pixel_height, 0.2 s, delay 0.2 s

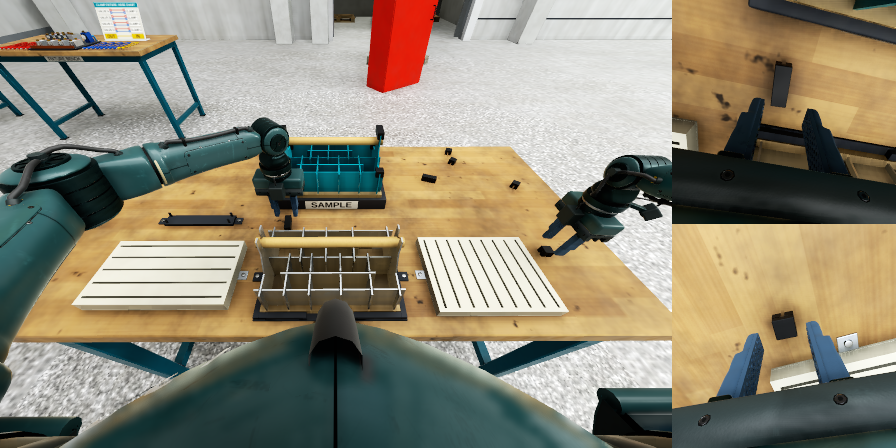R 546 460 352, 0 100 0, -7 0 -100, 42. L -133 438 440, 0 100 -1, 100 0 -1, 38. Base. Head 0 48. Camera 506, 0 74 67, 100 0 0

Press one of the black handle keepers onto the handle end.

R554242047 L285214046501491500500 B500500500
